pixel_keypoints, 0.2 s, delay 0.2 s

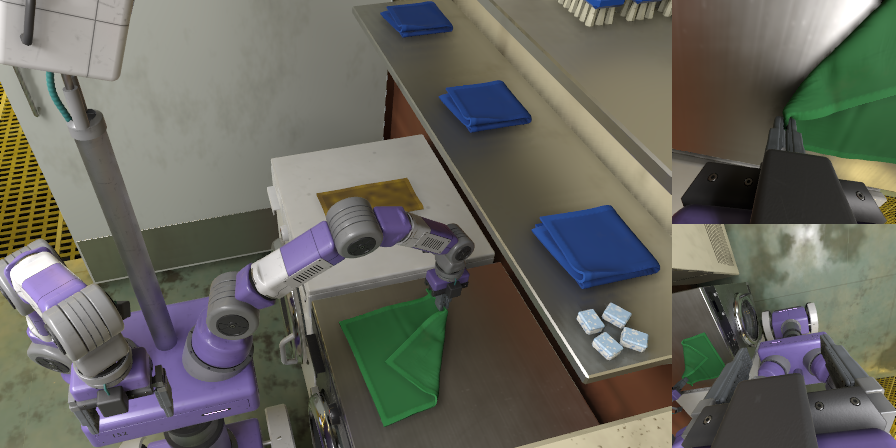R -297 274 848, 1 71 70, -97 18 -17, 94. L 271 203 1495, 0 71 70, -94 24 -24, 4. Camera 2091, 0 -71 -70

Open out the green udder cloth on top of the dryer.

R273714500 L611577510603623510608621509
